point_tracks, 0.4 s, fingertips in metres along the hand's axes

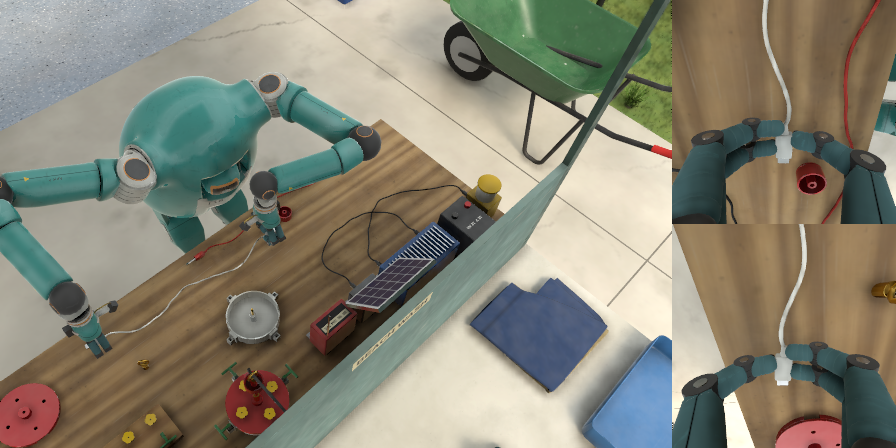R -595 296 1483, -4 57 82, 63 65 -42, 9, tips 0 -15 129, 12 9 130, -12 13 131. L -194 33 1685, -5 56 83, -63 -66 40, 8, tips 0 15 129, 12 -8 130, -12 -13 131. Base. Camera 1459, 5 -56 -83
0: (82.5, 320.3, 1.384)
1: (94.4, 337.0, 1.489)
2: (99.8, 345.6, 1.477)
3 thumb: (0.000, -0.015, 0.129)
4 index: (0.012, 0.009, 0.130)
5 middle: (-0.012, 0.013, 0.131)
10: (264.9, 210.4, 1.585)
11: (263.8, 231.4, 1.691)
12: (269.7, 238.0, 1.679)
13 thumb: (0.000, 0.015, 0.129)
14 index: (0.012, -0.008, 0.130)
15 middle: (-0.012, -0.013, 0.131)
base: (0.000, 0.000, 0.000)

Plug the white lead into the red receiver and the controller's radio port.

0: (81.1, 316.9, 1.371)
1: (94.2, 335.4, 1.473)
2: (98.0, 341.3, 1.465)
3 thumb: (0.000, -0.002, 0.122)
4 index: (0.012, 0.000, 0.125)
5 middle: (-0.012, 0.001, 0.125)
10: (265.3, 206.7, 1.572)
11: (265.0, 229.0, 1.676)
12: (269.2, 233.7, 1.668)
13 thumb: (0.000, -0.002, 0.118)
14 index: (0.012, 0.005, 0.122)
15 middle: (-0.012, 0.003, 0.122)
